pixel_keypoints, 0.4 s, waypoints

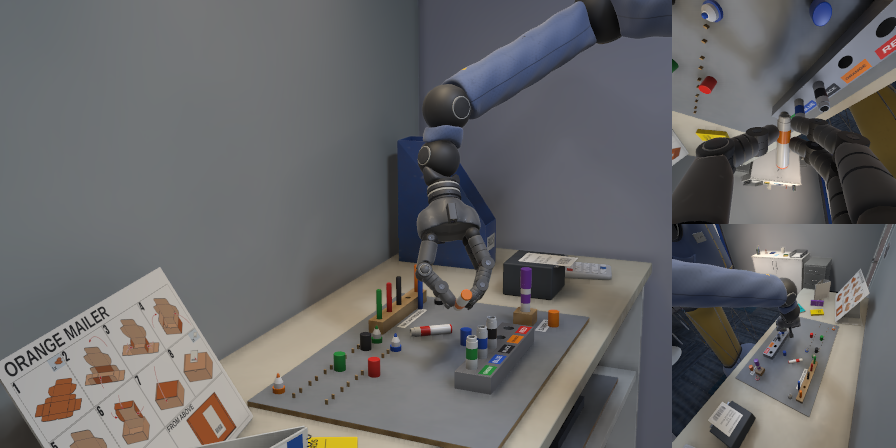R 211 122 1494, 9 92 -39, 100 -6 7, 12, tips 0 -18 176, 15 17 177, -15 17 178. Base. Camera 603, -3 -97 -23

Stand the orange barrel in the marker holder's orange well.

R619515527627603517635596509t500506498i500497499m500496499 B500501500
